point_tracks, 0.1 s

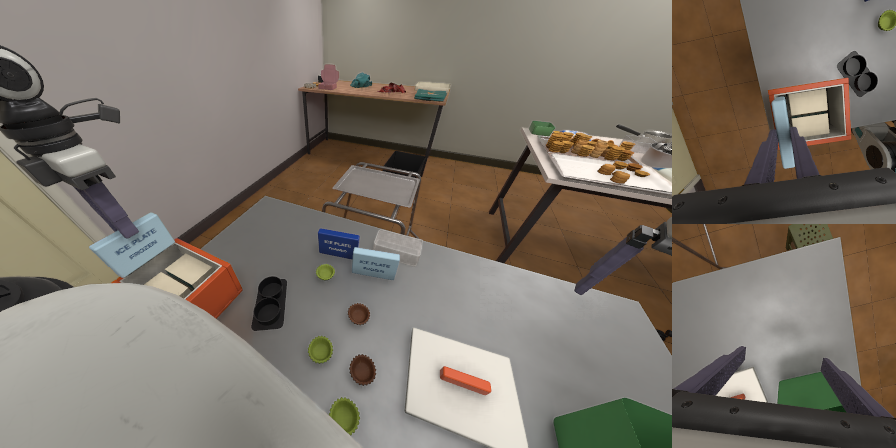R 480 141 353, 0 75 66, 69 48 -54, 128. L -423 8 447, 0 76 66, 89 29 -34, 22. Base. Camera 521, 0 -75 -66
0: (728.2, 265.2, 0.273)
1: (579.4, 283.4, 0.393)
2: (715.4, 349.7, 0.313)
10: (77.5, 172.6, 0.369)
11: (129.0, 230.1, 0.440)
12: (117.1, 223.8, 0.454)
base: (0.000, 0.000, 0.000)

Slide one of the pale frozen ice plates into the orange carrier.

0: (728.6, 265.1, 0.273)
1: (579.6, 283.3, 0.393)
2: (715.7, 349.7, 0.312)
10: (79.0, 173.8, 0.370)
11: (129.4, 230.6, 0.442)
12: (118.7, 224.9, 0.455)
